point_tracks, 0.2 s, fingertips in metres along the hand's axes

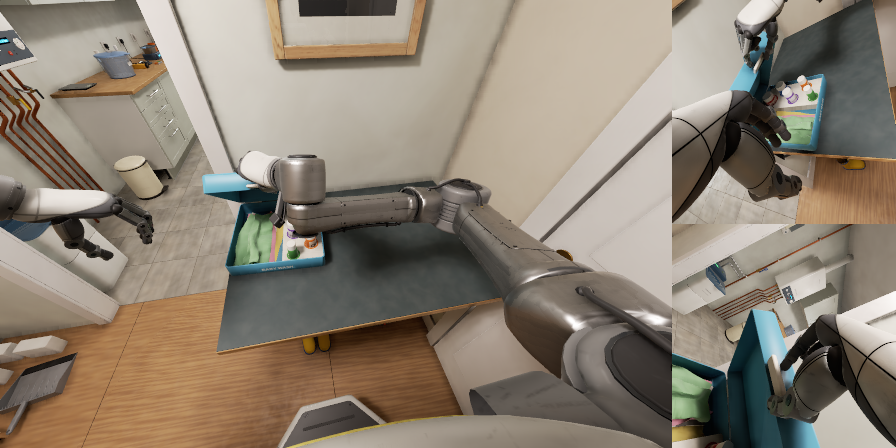R -192 -103 577, -17 9 98, -86 -51 -10, 22, tips 14 24 134, 17 77 135, 7 47 78, -11 44 70. L -416 42 443, 0 70 72, -70 51 -49, 48, tips 13 -19 134, 25 -83 135, 7 -83 135, -11 -83 131. Base. Head -12 46. Camera 633, 0 -70 -72
0: (251.1, 167.6, 0.459)
1: (267.6, 187.2, 0.579)
2: (253.0, 178.6, 0.575)
3 thumb: (0.014, 0.024, 0.134)
4 index: (0.017, 0.077, 0.135)
5 middle: (0.007, 0.047, 0.078)
6 ring: (-0.011, 0.044, 0.070)
10: (73.8, 196.7, 0.357)
11: (103.5, 254.1, 0.426)
12: (143.9, 234.9, 0.460)
13 thumb: (0.013, -0.019, 0.134)
14 index: (0.025, -0.083, 0.135)
15 middle: (0.007, -0.083, 0.135)
16 ring: (-0.011, -0.083, 0.131)
base: (0.000, 0.000, 0.000)
head: (-0.202, 0.799)

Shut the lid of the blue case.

0: (253.8, 177.7, 0.460)
1: (268.0, 194.8, 0.580)
2: (253.3, 186.3, 0.574)
3 thumb: (0.015, 0.024, 0.134)
4 index: (0.017, 0.077, 0.136)
10: (73.7, 196.8, 0.357)
11: (103.5, 254.1, 0.426)
12: (143.8, 234.9, 0.460)
15 middle: (0.006, -0.083, 0.135)
